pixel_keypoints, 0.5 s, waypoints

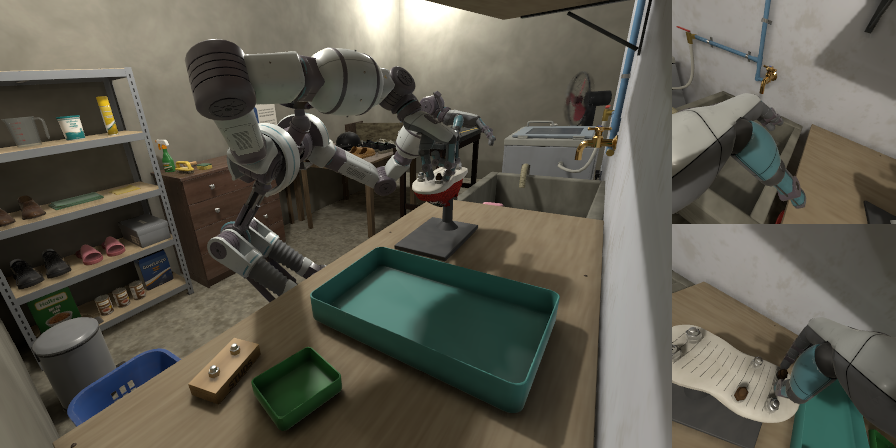R 274 -133 921, 9 92 39, 76 18 -62, 11, tips 21 36 153, 23 80 155, 9 55 89. L 532 -323 1339, 6 90 -43, -99 10 6, 119, tips 21 13 152, 30 -130 154, 6 -130 154. Camera 467, -8 -92 -37

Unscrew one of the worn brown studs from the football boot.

R602356504600423503600426501t500500500i500499500m500499504 L628340500
